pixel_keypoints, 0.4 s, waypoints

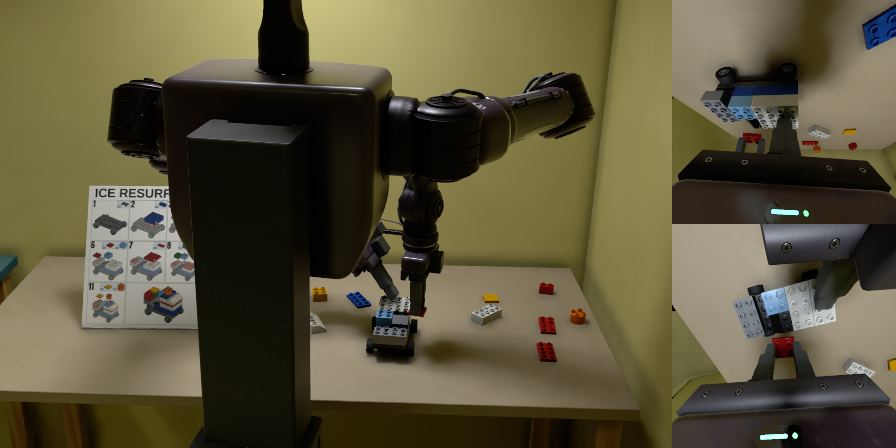R 159 157 1672, 0 93 37, 30 -35 89, 25. L 113 138 1742, 54 83 13, 32 -34 88, 0. Base. Camera 852, 0 -93 -36

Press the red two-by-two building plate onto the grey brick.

R563548478561636485561630473 L523529501 B500500500
